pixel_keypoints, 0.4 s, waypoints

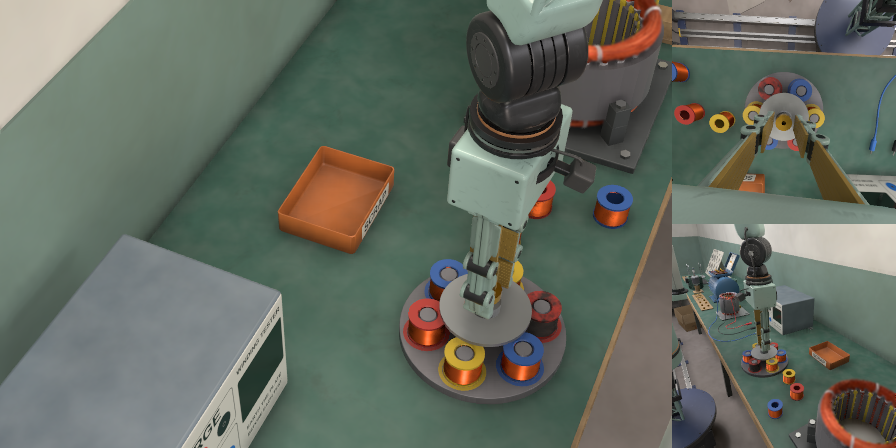R 176 67 1248, 1 67 74, -51 64 -58, 41. Camera 1066, -1 -68 -74

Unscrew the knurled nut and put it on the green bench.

R663479500659568495644604505
